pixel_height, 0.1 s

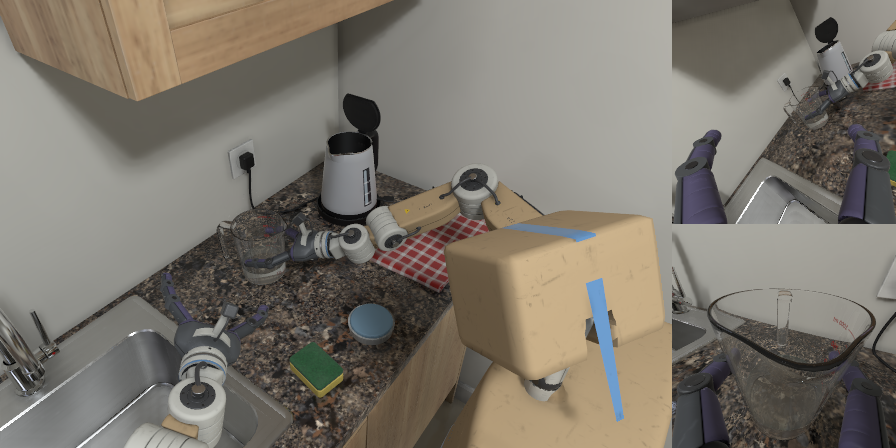R -183 737 846, -93 25 26, 27 0 96, 103, tips 0 -57 147, 0 62 148. L -200 571 537, -12 17 98, 87 49 2, 126, tips 0 81 142, 0 -81 143. Camera 829, -1 62 78, 100 1 0

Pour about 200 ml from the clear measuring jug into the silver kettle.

R260245093500482500485t500538497i500441493 Li500500499
